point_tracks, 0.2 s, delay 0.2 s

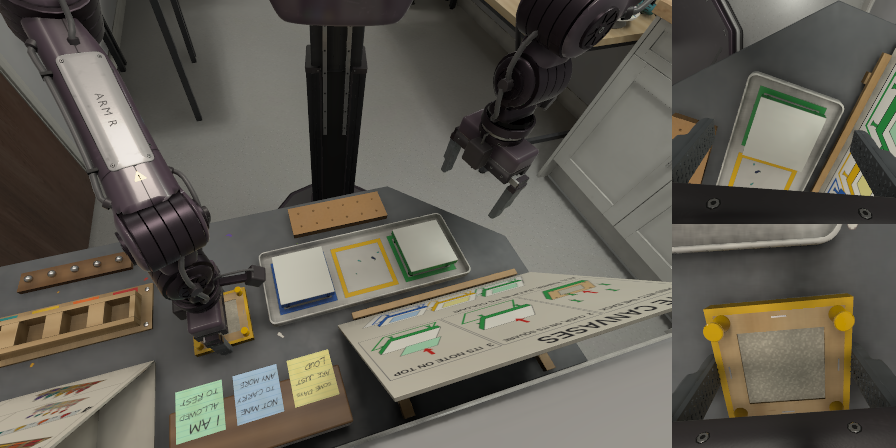R -206 172 606, -2 56 83, 30 79 -53, 98. L 236 -65 589, -2 57 82, 51 72 -48, 110. Base. Camera 1415, 2 -56 -83
0: (199.9, 292.4, 0.507)
1: (216.7, 288.9, 0.637)
2: (224.8, 351.0, 0.575)
10: (499.4, 131.7, 0.490)
11: (497.8, 211.9, 0.558)
12: (445.5, 162.4, 0.620)
base: (0.000, 0.000, 0.000)

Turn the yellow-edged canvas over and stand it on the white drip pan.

0: (196.6, 288.2, 0.497)
1: (215.4, 287.8, 0.625)
2: (222.8, 346.1, 0.567)
10: (503.4, 132.2, 0.484)
11: (492.9, 213.0, 0.557)
12: (438.5, 161.6, 0.607)
